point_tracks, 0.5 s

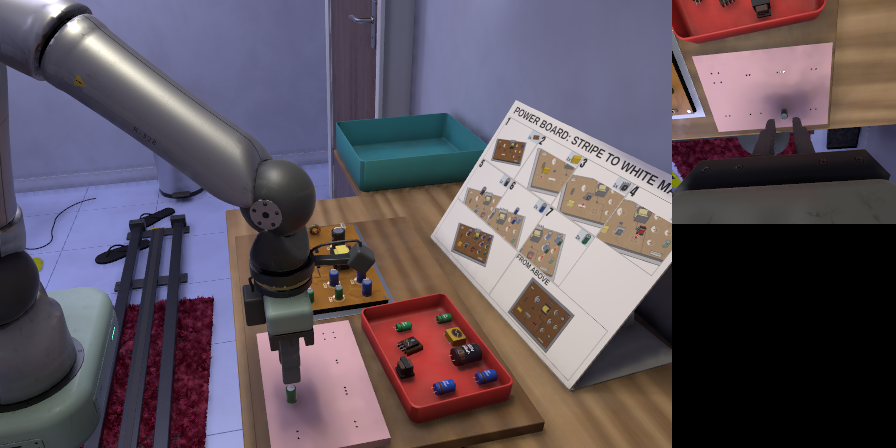R -56 168 657, 1 87 50, 21 48 -85, 24. Base. Camera 561, -1 -87 -49
0: (282.5, 281.0, 0.597)
1: (285.9, 349.7, 0.676)
2: (290.9, 375.4, 0.638)
base: (0.000, 0.000, 0.000)

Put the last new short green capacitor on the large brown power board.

0: (283.4, 292.2, 0.605)
1: (286.6, 358.9, 0.683)
2: (291.7, 384.8, 0.646)
